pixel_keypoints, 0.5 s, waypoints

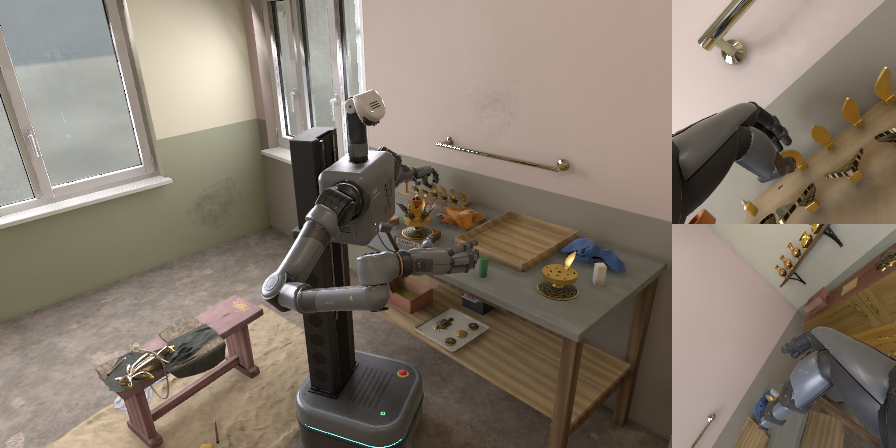R 285 48 1238, 60 -31 74, 80 21 -56, 96, tips 17 -10 123, 28 100 125, 6 105 125, -18 104 121. L 472 -199 2465, 50 57 65, -64 75 -17, 17, tips 17 -30 123, 25 -65 124, 6 -64 124, -13 -40 67. Base. Camera 933, -7 -91 -41

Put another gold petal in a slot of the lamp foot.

R592554500593520500637536500t500499499i501504499r500500500 L587417503595442503597437502t500494500i500507500m500507500r500500499 B500500500
